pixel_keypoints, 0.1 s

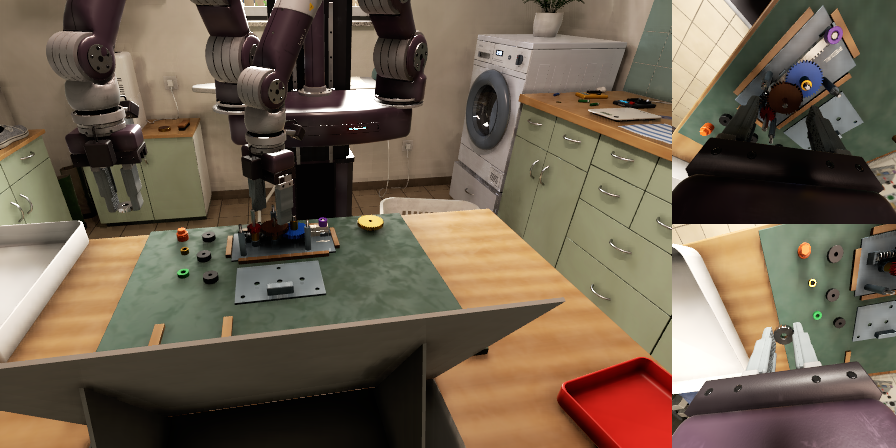R -352 -37 661, 0 87 49, 99 -9 15, 27. L -123 -27 760, -1 87 49, 72 34 -60, 67. Base. Camera 444, 1 -87 -49

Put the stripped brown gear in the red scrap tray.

R269360500283466503297465497 L432394504451494505423471504 B500500500
